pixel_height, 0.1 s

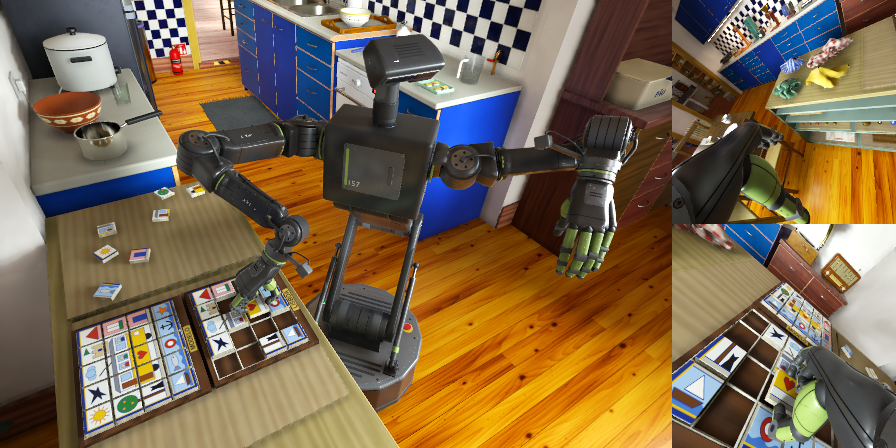R -159 774 633, -1 100 0, -87 0 -49, 27, tips 16 19 107, 16 76 108, 7 45 62, -10 42 56, -22 42 51. L 454 503 575, 0 100 0, 32 0 95, 96, tips 15 12 123, 21 -106 124, 4 -106 125, -13 -107 122, -28 -104 102. Base. Camera 813, 3 62 78, 100 -4 0

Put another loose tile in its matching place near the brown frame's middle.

R256307040500500500485t501512496i502488495m500500500r500499501l500500500 L560248310 B500500500
